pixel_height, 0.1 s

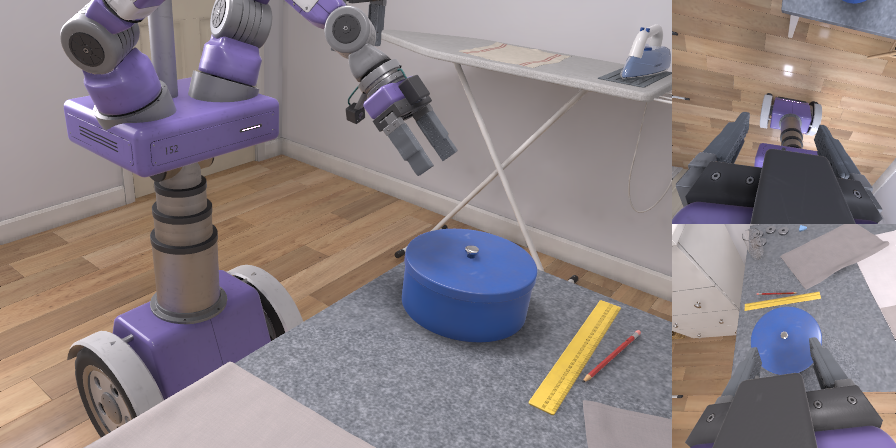R 161 317 861, 59 70 -41, -57 1 -82, 70. L 49 213 1176, 0 100 0, -66 0 -75, 94. Camera 551, 2 45 89, 100 -5 0

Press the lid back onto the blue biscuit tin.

done
